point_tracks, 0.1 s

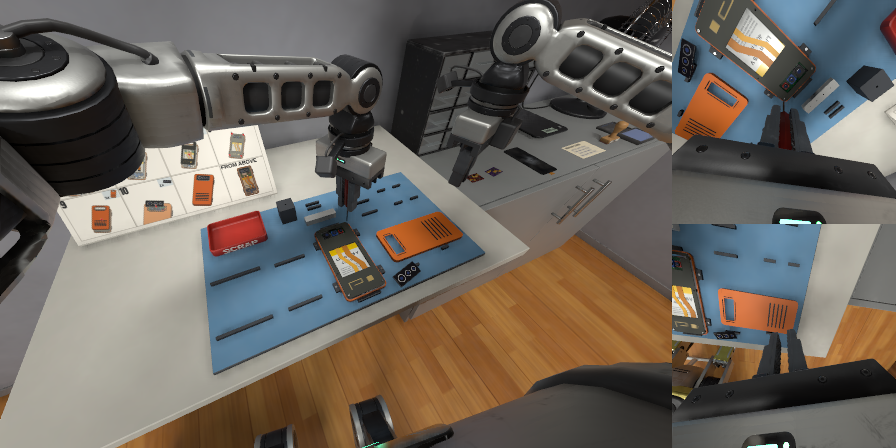R 223 -86 439, 0 68 74, 71 -52 48, 11. L 23 -43 476, 0 67 74, -78 -46 42, 12. Base. Head -15 47. Camera 406, 0 -68 -74
0: (488.9, 107.4, 0.351)
1: (454.0, 179.3, 0.432)
2: (461.9, 172.0, 0.446)
10: (349.1, 145.4, 0.388)
11: (340.0, 197.6, 0.483)
12: (353.1, 204.6, 0.469)
base: (0.000, 0.000, 0.000)
head: (-0.260, 0.828)

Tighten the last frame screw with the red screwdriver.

0: (488.8, 107.9, 0.351)
1: (453.9, 179.6, 0.432)
2: (461.8, 172.3, 0.446)
10: (349.3, 145.0, 0.388)
11: (341.6, 200.1, 0.478)
12: (351.7, 201.4, 0.475)
head: (-0.262, 0.828)
